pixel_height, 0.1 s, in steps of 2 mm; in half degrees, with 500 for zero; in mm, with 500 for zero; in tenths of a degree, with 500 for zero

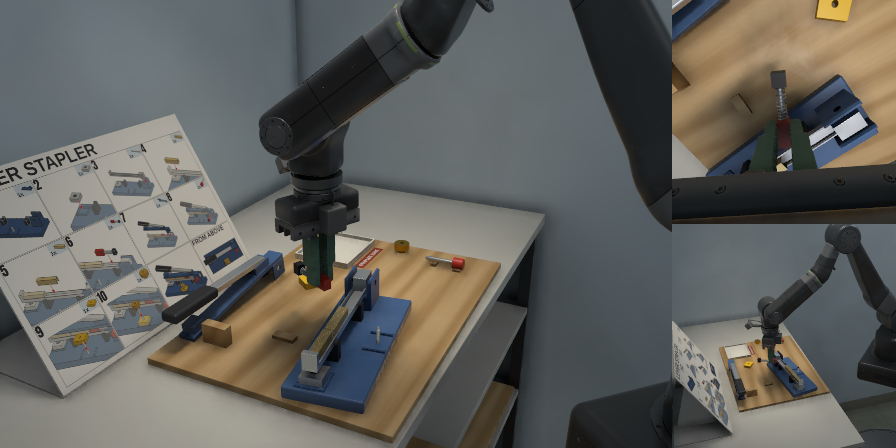R -29 412 826, 0 100 0, 79 0 61, 12. Base. Camera 1349, -1 38 93, 100 1 0

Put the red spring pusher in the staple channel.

R327274470500537500497 B500500500
